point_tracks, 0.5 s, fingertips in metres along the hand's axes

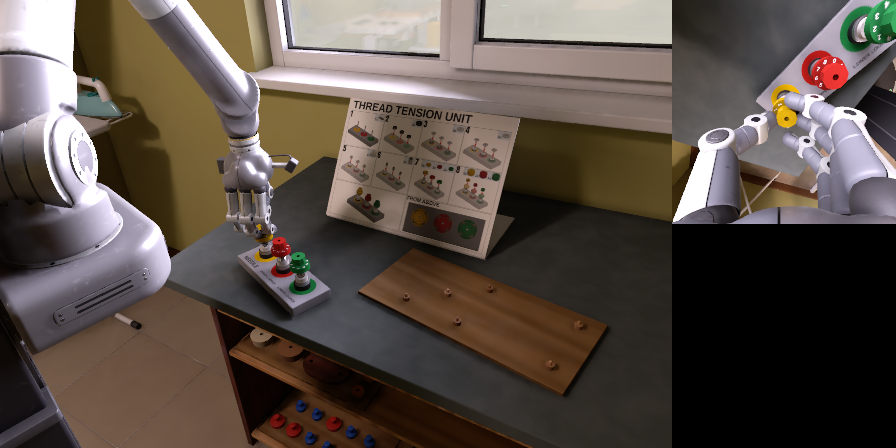R -165 -1 1086, 8 85 51, -21 52 -83, 22, tips 0 -21 175, 30 9 175, 0 25 179, -30 9 174. Camera 1406, -9 -85 -51
0: (249.1, 172.1, 1.024)
1: (261.9, 217.5, 1.103)
2: (255.3, 227.7, 1.068)
3 thumb: (0.000, -0.021, 0.175)
4 index: (0.030, 0.009, 0.175)
5 middle: (0.000, 0.025, 0.179)
6 ring: (-0.030, 0.009, 0.174)

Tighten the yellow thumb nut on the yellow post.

0: (250.3, 171.2, 1.020)
1: (265.2, 215.2, 1.105)
2: (254.9, 228.9, 1.058)
3 thumb: (0.000, -0.033, 0.176)
4 index: (0.030, 0.026, 0.178)
5 middle: (0.000, 0.029, 0.178)
6 ring: (-0.030, 0.025, 0.178)
